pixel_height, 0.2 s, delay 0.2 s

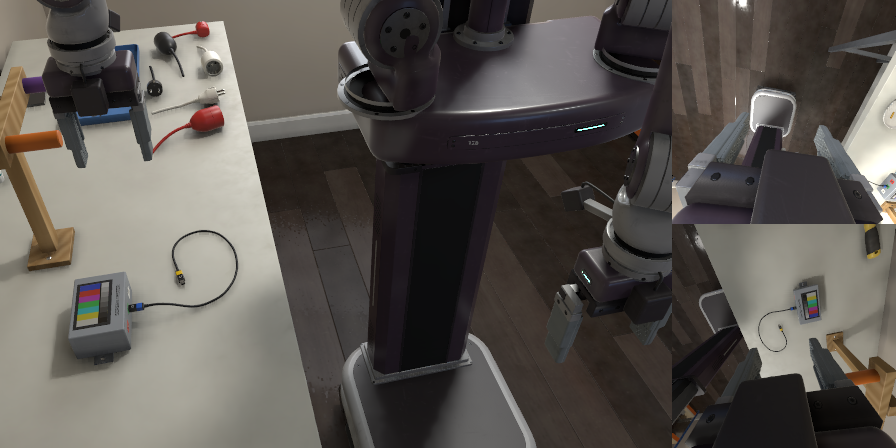R -281 451 646, 0 100 0, -98 0 -18, 69. L 288 545 426, 0 100 0, -97 0 -23, 94. Camera 776, 0 66 75, 100 0 0

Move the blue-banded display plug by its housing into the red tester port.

R112167298500533500475 L599336231
